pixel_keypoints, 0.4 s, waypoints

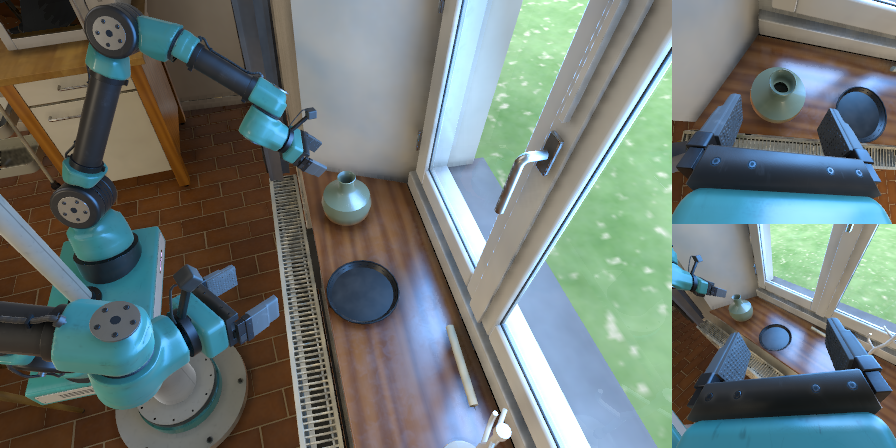R -134 106 648, 68 -39 62, 73 37 -57, 94. L -53 -185 1178, 76 32 57, 15 76 -63, 94. Camera 1043, -2 -63 -78

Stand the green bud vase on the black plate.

R341666500 L469393541504440542498400539
